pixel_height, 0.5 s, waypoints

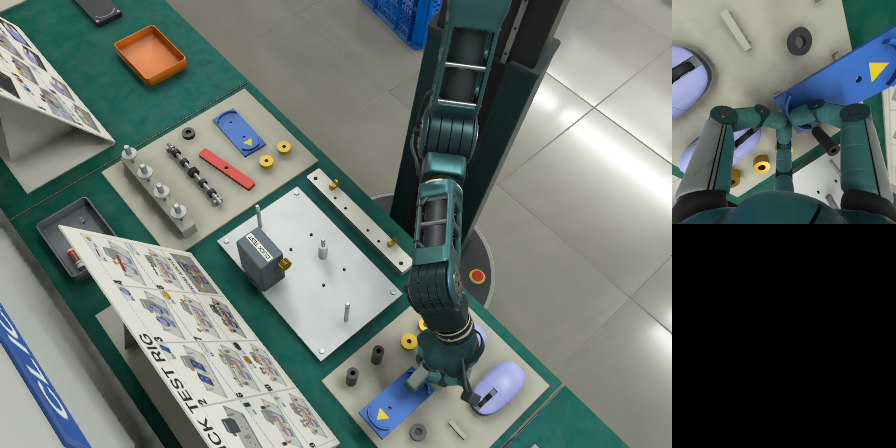R 183 1015 289, -21 96 -19, -93 -14 34, 3, tips 0 -6 135, 15 8 135, -6 3 136. Base. Camera 1051, 3 86 50, 100 -3 0

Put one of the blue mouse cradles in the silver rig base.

R418357066501500499497t500512489i480489484m518489481 B500500500
